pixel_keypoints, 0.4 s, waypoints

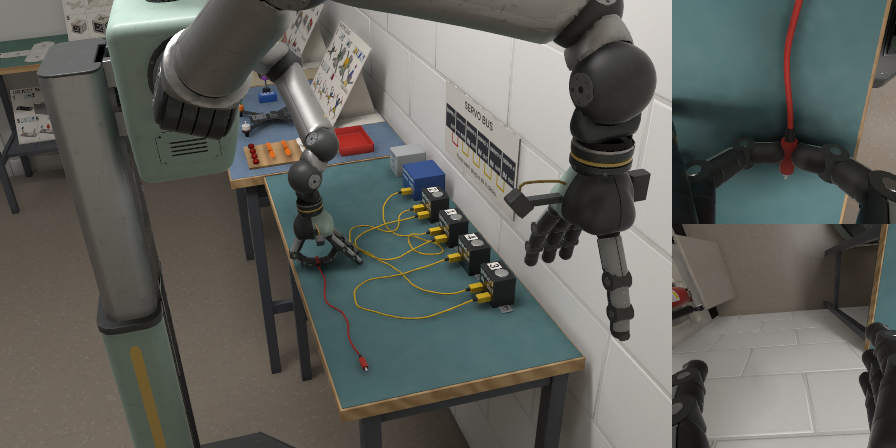R 276 68 762, 6 86 50, -23 -48 85, 126, tips 0 -75 145, 23 74 147, 0 74 147, -23 74 147. L -39 96 1611, 12 86 50, -98 18 -7, 4, tips 0 15 127, 23 -93 137, 0 -7 129, -23 -92 138. Base. Camera 888, -6 -86 -50

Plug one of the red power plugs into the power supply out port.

R757447500780646500711539500 L471473491478539493485537491t500482489i500504502m500528476r500507504 B500500500
